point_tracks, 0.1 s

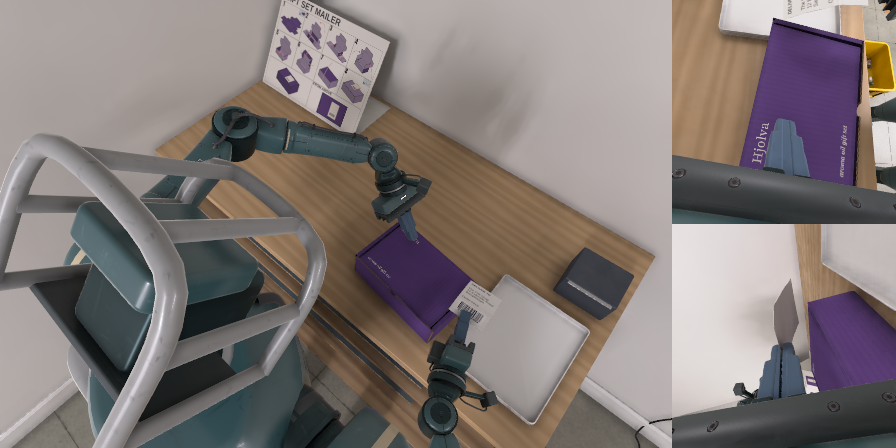R 261 191 860, 40 -72 57, -3 61 79, 0. L 175 23 982, 39 81 44, -77 55 -33, 0. Base. Camera 1811, -2 -55 -84
0: (448.7, 371.1, 0.791)
1: (464.7, 314.8, 0.852)
2: (462.0, 319.2, 0.868)
10: (393.5, 189.3, 0.929)
11: (407.4, 235.5, 0.978)
12: (413.5, 230.7, 0.985)
base: (0.000, 0.000, 0.000)

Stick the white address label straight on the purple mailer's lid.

0: (419.2, 350.7, 0.815)
1: (439.6, 298.6, 0.875)
2: (437.5, 303.1, 0.891)
10: (393.3, 189.6, 0.930)
11: (407.3, 235.7, 0.979)
12: (413.5, 230.9, 0.986)
